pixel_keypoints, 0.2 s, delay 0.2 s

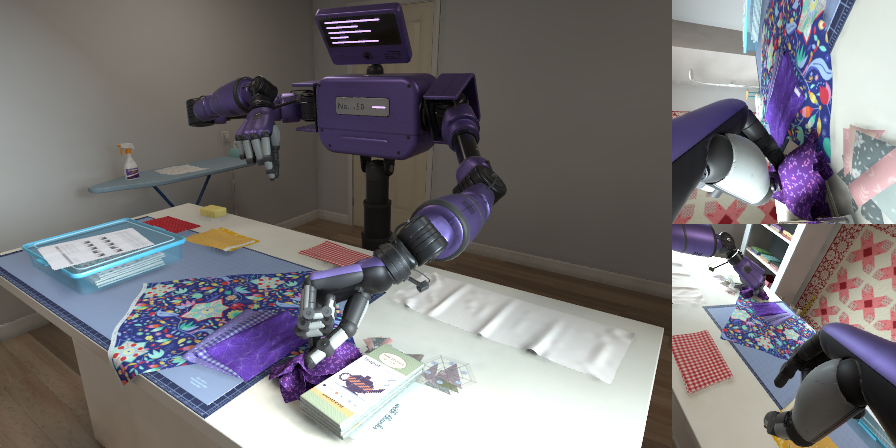R -230 -185 1647, 16 96 21, -18 24 -95, 25, tips 26 46 218, 37 118 220, 2 76 129, -18 70 116, -38 68 104. L -42 283 941, -31 87 -37, 91 17 -38, 0, tips 5 -86 209, 32 -76 214, 11 -80 109, -18 -75 98, -39 -73 89. Camera 591, -2 -95 -32

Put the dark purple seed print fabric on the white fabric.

R429372500437422497433423503t500500500i499499500m500500501r500500499l501500500 L496601494482685494473681494t522492500i501509496m500501500r500500500l501501501
